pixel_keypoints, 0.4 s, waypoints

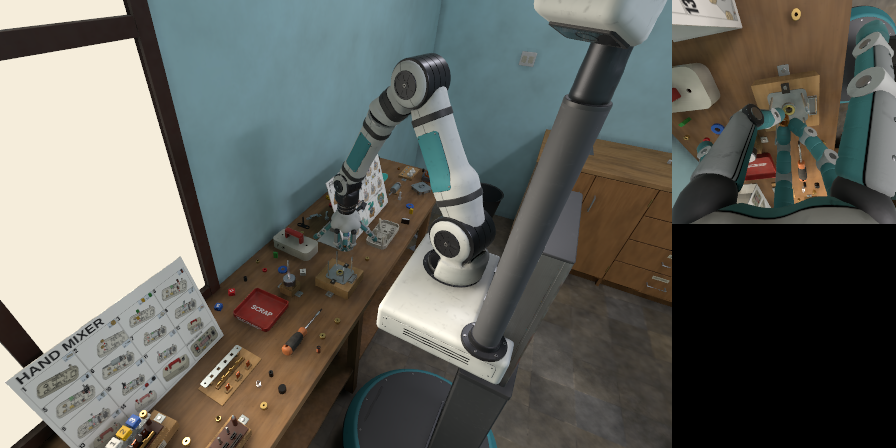R 31 74 1254, -2 80 60, -6 60 -80, 10, tips 0 -12 147, 104 -34 137, 8 11 147, -8 11 147, -104 -34 137. Base. Camera 958, 2 -80 -60

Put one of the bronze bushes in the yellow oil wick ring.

R509488502508527498508532505t500503499i500501500m497497498r502498499l497499497 B498515502
